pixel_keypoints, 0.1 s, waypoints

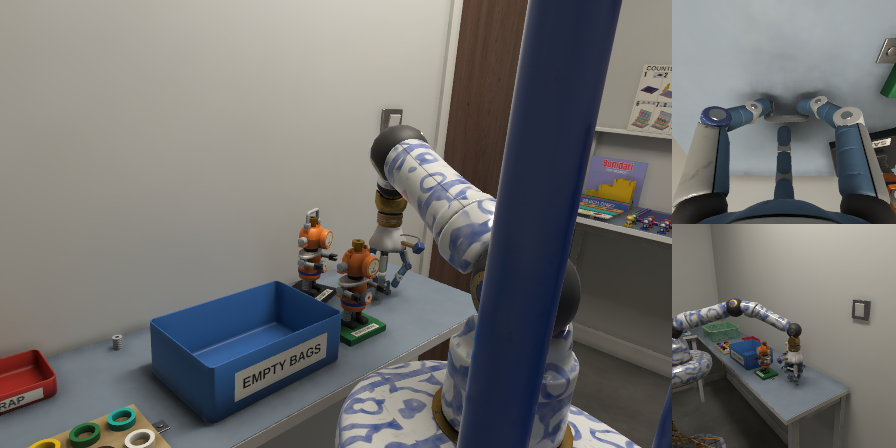R 118 143 1199, -5 96 28, -97 2 -26, 36, tips 0 -26 146, 22 13 146, -22 13 147. Base. Camera 1305, 6 -96 -28

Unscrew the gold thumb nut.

R552512498557581498538583499t500500500i500500500m500501500 B500501500
